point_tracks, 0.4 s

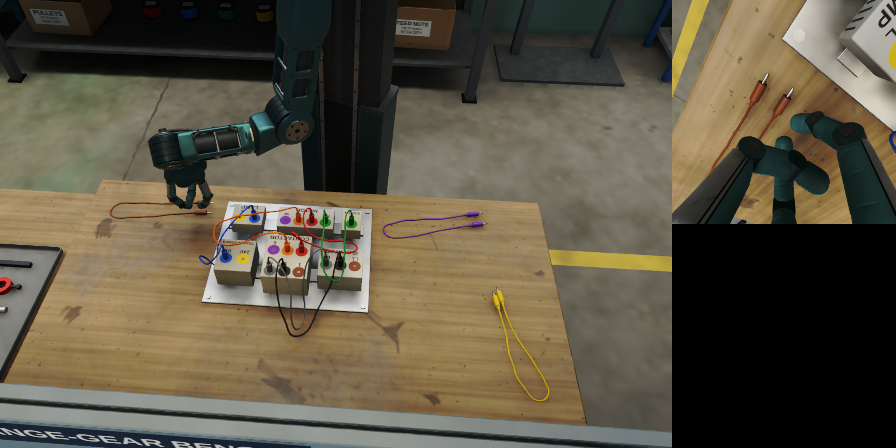R -344 -56 1299, -1 63 78, 4 77 -63, 25, tips 0 29 106, 14 8 153, -14 8 152. Base. Camera 1866, 0 -63 -77
0: (183.3, 164.6, 1.206)
1: (195.1, 193.2, 1.313)
2: (192.7, 206.9, 1.285)
3: (0.000, 0.029, 0.106)
4: (0.014, 0.008, 0.153)
5: (-0.014, 0.008, 0.152)
base: (0.000, 0.000, 0.000)

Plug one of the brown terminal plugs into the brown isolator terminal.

0: (186.2, 166.9, 1.212)
1: (198.3, 195.0, 1.319)
2: (195.8, 208.6, 1.291)
